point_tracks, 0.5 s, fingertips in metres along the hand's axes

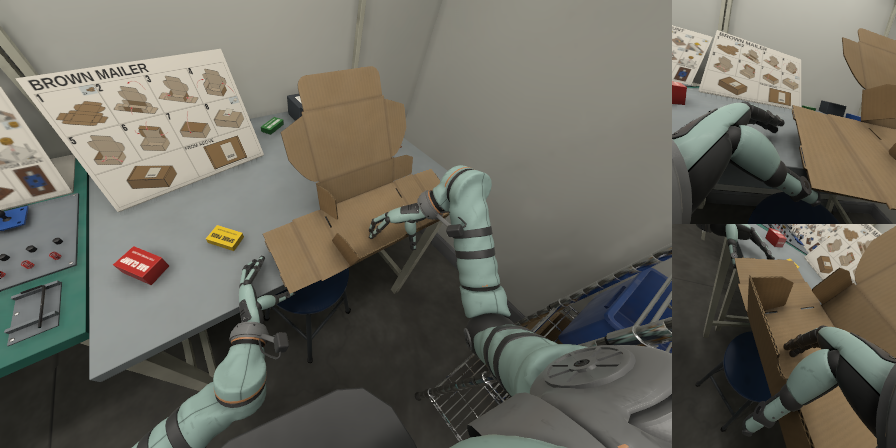R 137 40 600, -12 74 66, -95 -28 14, 81, tips 15 -16 101, 18 89 104, 4 88 105. L -133 115 531, 45 -36 82, 71 70 -8, 81, tips 12 10 103, 18 -89 104, 3 -89 105. Base. Head -22 40. Camera 1298, 7 -64 -77
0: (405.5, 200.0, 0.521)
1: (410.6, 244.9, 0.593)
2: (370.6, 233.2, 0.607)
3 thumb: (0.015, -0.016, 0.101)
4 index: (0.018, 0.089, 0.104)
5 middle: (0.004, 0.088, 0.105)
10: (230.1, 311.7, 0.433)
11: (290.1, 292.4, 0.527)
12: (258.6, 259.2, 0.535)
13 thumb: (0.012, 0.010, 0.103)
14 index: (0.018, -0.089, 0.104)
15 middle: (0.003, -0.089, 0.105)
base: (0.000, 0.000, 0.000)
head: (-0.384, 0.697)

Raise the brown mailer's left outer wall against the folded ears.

0: (402.6, 203.3, 0.534)
1: (407.5, 247.1, 0.605)
2: (369.9, 236.5, 0.618)
3 thumb: (0.008, -0.003, 0.105)
4 index: (0.018, 0.088, 0.105)
5 middle: (0.003, 0.092, 0.105)
10: (231.0, 298.3, 0.419)
11: (296.3, 276.5, 0.500)
12: (260.3, 250.6, 0.527)
13 thumb: (0.013, 0.011, 0.103)
14 index: (0.018, -0.088, 0.105)
